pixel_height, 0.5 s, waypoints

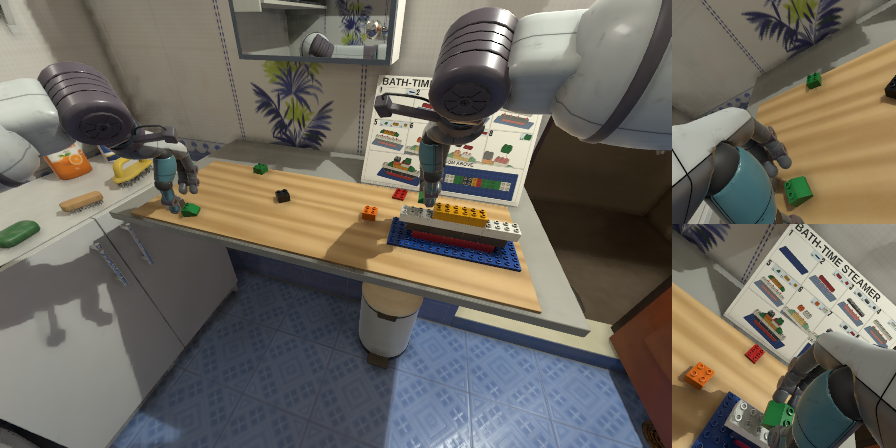R 185 265 447, 8 100 -2, 31 -1 95, 25, tips 21 33 153, 33 78 154, 10 79 154. L -354 318 516, -7 100 0, 8 1 -100, 58, tips 22 -19 153, 34 -97 154, 9 -97 154. Base. Head 11 38. Camera 388, 0 61 79, 100 0 0

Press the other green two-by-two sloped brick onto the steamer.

R430190123500500500485t504534488i498484495m498483493 L179195068500499500500t500500500i500501500m500500500 B500500500
